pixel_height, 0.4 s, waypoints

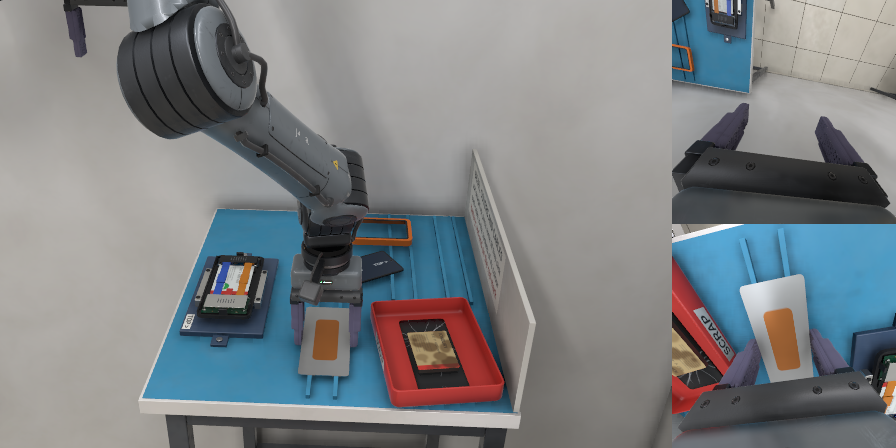R -4 637 811, 0 100 0, -100 0 4, 69. L -361 315 1139, 0 100 0, -100 0 4, 94. Base. Camera 655, 1 49 87, 100 -2 0

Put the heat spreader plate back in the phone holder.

R319319037499500500496 L111048339 B500500500
